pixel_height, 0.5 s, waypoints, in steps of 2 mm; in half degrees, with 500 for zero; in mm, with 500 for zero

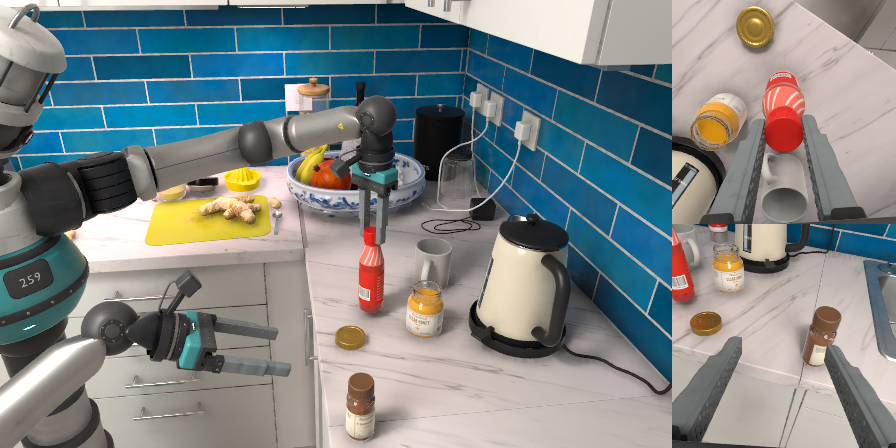R -89 512 595, 87 40 28, 31 -2 -95, 74. L 70 468 875, 0 100 -1, -68 1 74, 30. Camera 1562, 0 45 89, 100 0 0

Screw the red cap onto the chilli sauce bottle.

R274349525 L358224540500487500470
